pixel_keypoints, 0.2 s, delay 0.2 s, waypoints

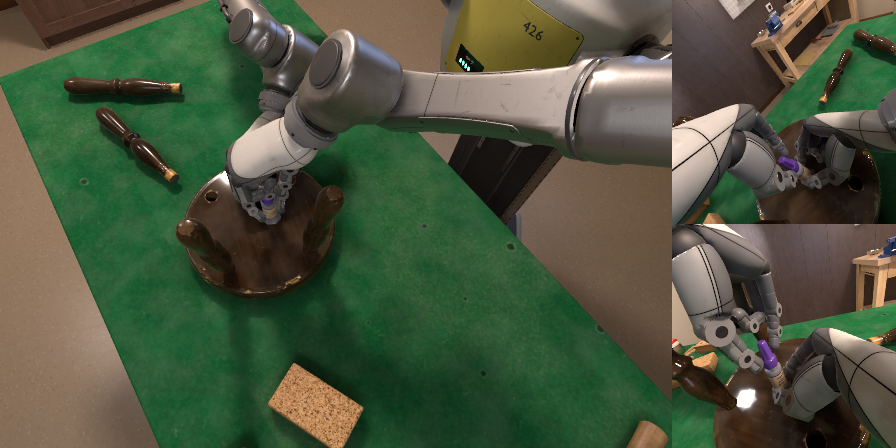R -101 -23 682, 28 93 24, -91 34 -23, 3, tips 17 40 132, 18 69 135, 7 48 68, -11 46 60. L -100 -47 622, -4 47 88, 97 -20 15, 11, tips 15 -31 134, 16 -71 135, 7 -47 80, -11 -43 71. Camera 640, 4 -47 -88

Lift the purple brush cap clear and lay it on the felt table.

R410371511441479512430484514t504538479i508454474m500500500r500499502 L418369501436448499421452502t502493500i501509500m500499500r500500500
